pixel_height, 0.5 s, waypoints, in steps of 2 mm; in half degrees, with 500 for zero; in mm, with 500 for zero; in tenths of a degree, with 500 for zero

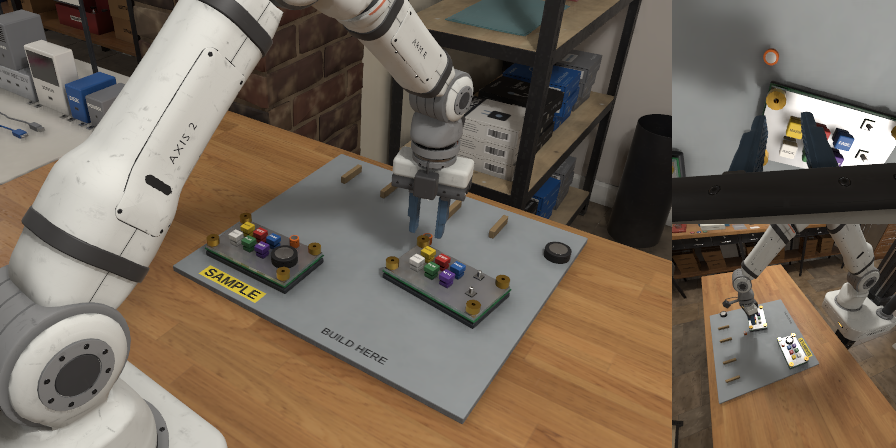R 142 575 832, -1 100 1, 92 1 -38, 30. Base. Camera 1508, 0 57 82, 100 0 0

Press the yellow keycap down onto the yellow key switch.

R426222467499385499500 B500500500
